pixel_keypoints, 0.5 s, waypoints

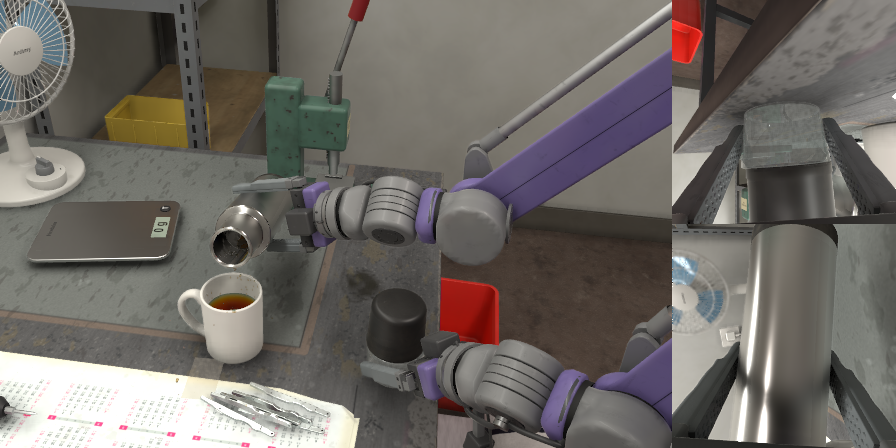R -126 -11 964, -83 2 55, 20 94 27, 73. L 79 175 868, -43 7 90, -87 26 -43, 74. Camera 1398, 3 -83 -56

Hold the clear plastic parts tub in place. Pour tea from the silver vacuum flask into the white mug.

R485448498410433506419517472 L612716500530716501586681499
